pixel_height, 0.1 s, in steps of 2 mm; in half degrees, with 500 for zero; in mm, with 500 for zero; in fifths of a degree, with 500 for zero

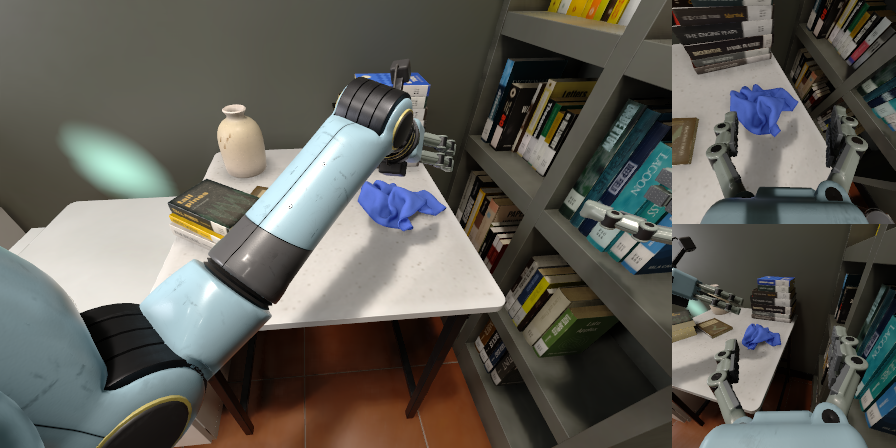R 368 220 313, -34 7 94, 94 -5 35, 104. L 135 253 473, 42 58 70, 90 -17 -40, 103. Head 40 41. Camera 1195, 0 66 75, 100 0 0

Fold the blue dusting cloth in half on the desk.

R610205477 L409165461
